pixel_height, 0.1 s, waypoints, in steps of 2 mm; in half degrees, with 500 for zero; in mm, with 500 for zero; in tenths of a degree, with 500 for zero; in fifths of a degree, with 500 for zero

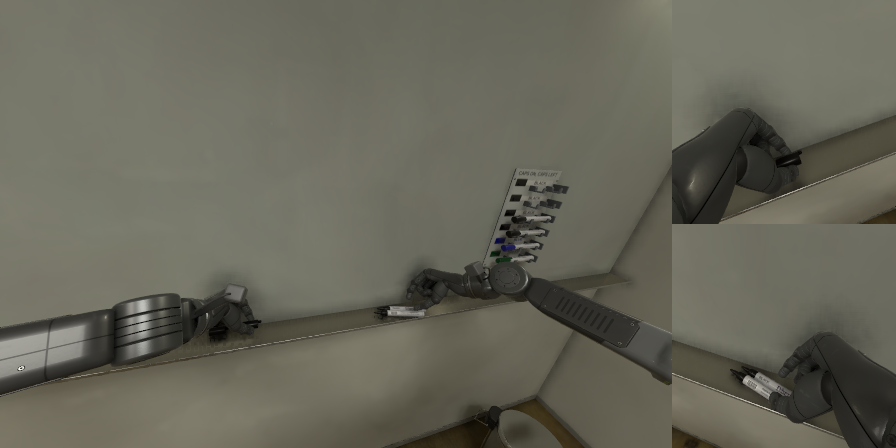R 237 381 485, -55 84 0, -28 -18 94, 11, tips 15 28 124, 15 65 126, 6 43 74, -10 40 66, -21 39 60. L -158 380 377, 39 87 29, 28 19 -94, 5, tips 16 -32 125, 15 -60 126, 7 -44 67, -10 -41 59, -21 -40 54. Base. Head -17 6. Camera 1232, 3 35 94, 100 -8 0

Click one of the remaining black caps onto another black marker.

R407303422484500495499t500501500i500498500m500500500r500500499l501500500 L248322426500499499495t500492497i501507498m500500500r500500500l501500501 B500500500 E502501
